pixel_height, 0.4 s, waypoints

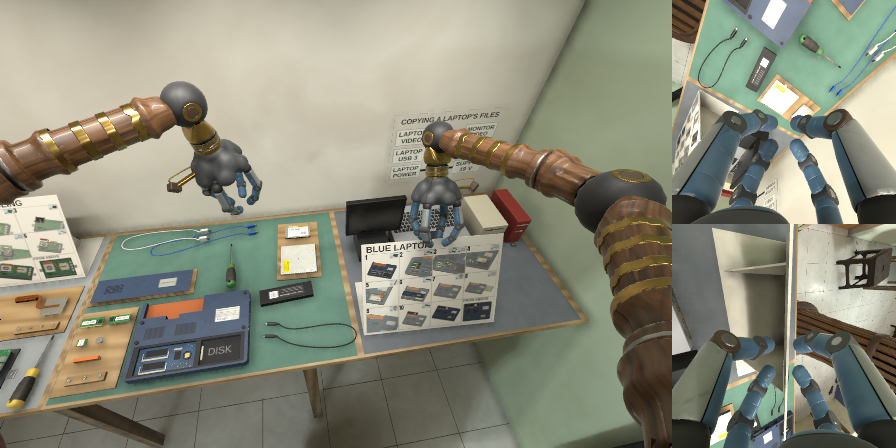R 284 689 579, 6 87 -50, -63 -35 -69, 42, tips 0 -31 179, 31 0 179, 0 31 179, -31 0 179. L -252 559 601, 13 98 12, -99 13 1, 31, tips 0 25 179, 25 0 179, 0 -25 179, -25 0 179. Base. Camera 952, 0 74 68, 100 0 0

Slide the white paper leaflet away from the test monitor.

R433241253500500500500t500500500i500500500m500500500r500500500 L239199393i500500500m500500500r500500500
